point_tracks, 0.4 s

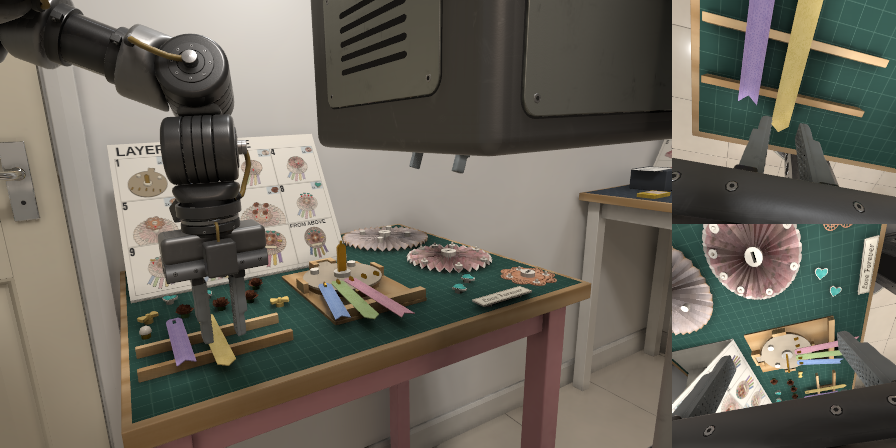R 184 -111 780, -23 97 8, 45 18 -87, 110. L -134 122 502, 5 97 23, 89 -15 43, 27. Base. Camera 279, -5 -97 -22
0: (451.4, 98.2, 0.770)
1: (413.3, 161.0, 0.836)
2: (460.1, 164.8, 0.723)
10: (210.6, 228.1, 0.475)
11: (241.9, 321.2, 0.512)
12: (202.1, 331.1, 0.492)
base: (0.000, 0.000, 0.000)

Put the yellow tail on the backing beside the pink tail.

0: (451.5, 98.4, 0.771)
1: (413.4, 161.2, 0.837)
2: (460.2, 165.0, 0.723)
10: (208.6, 231.4, 0.475)
11: (239.8, 324.4, 0.512)
12: (199.9, 334.3, 0.492)
